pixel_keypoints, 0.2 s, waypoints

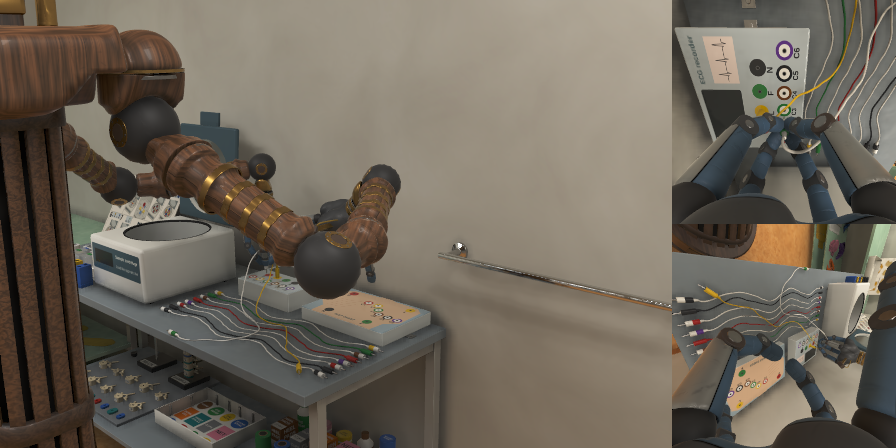R -47 76 1713, -51 57 64, 12 -69 71, 12, tips 0 -16 163, 146 0 157, 1 16 163, -146 0 158. L -212 107 2186, 2 97 24, 3 24 -97, 5, tips 0 13 178, 12 0 178, 0 -12 178, -13 -2 178. Base. Camera 755, -1 -97 -24

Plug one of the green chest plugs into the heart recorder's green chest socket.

R505503500478552502480541499t500501500i500500500m500500500r500500501 L428494500429552502430551498t500465472i452500454m500548454r549502453 B500500500
